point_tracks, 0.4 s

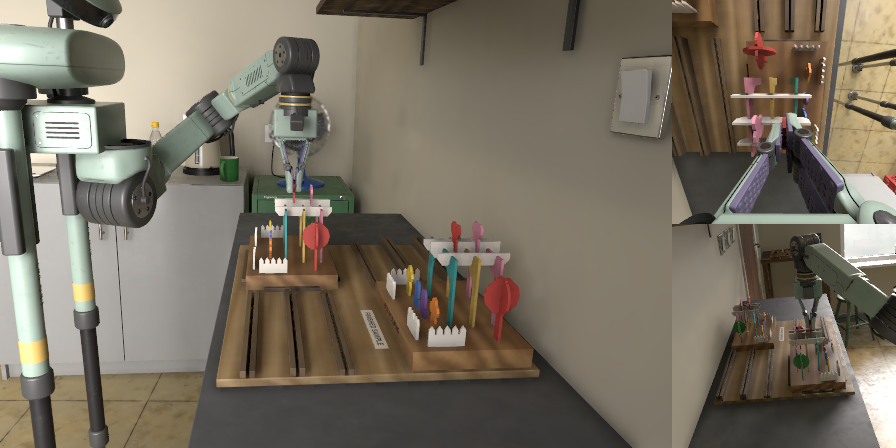R -84 -82 1104, -3 97 25, -99 -1 -12, 3. Base. Camera 386, 3 -97 -25
0: (294.1, 121.9, 1.074)
1: (298.9, 182.3, 1.105)
2: (287.3, 182.1, 1.102)
base: (0.000, 0.000, 0.000)

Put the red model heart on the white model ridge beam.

0: (293.9, 127.8, 1.077)
1: (297.9, 187.9, 1.108)
2: (288.0, 187.8, 1.105)
